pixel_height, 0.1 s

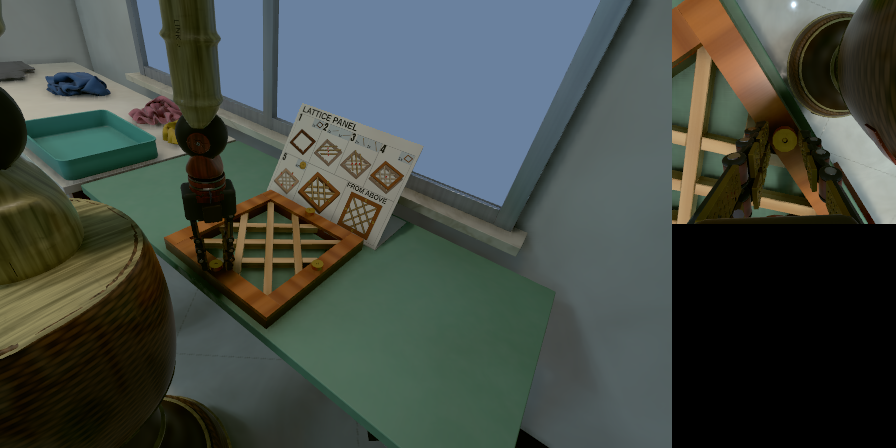R -199 501 543, 0 100 0, -91 0 -41, 33. Base. Camera 567, 7 57 82, 99 -12 0

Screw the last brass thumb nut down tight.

R214258066500437499500 B500500500
